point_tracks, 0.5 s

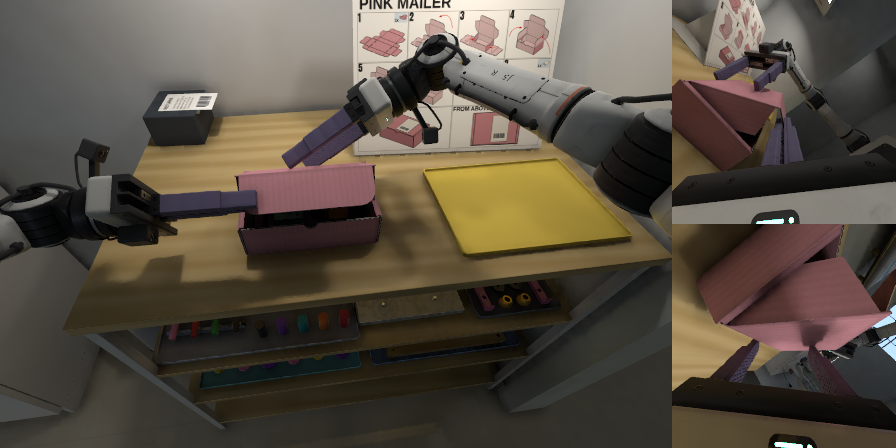R -57 -107 538, -82 52 24, -22 11 -97, 90. L -117 -31 426, 99 -9 8, 6 -23 -97, 2. Head -8 48. Camera 423, 0 -67 -74
0: (360.9, 117.3, 0.509)
1: (311.0, 162.3, 0.592)
2: (289.9, 157.0, 0.485)
10: (154.7, 207.7, 0.416)
11: (246.0, 197.7, 0.415)
12: (249.4, 202.7, 0.437)
head: (-0.139, 0.840)

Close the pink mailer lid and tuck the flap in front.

0: (360.6, 117.8, 0.509)
1: (310.9, 162.7, 0.592)
2: (289.9, 157.9, 0.485)
10: (159.6, 209.3, 0.428)
11: (248.5, 201.2, 0.428)
12: (251.0, 200.6, 0.448)
head: (-0.139, 0.839)
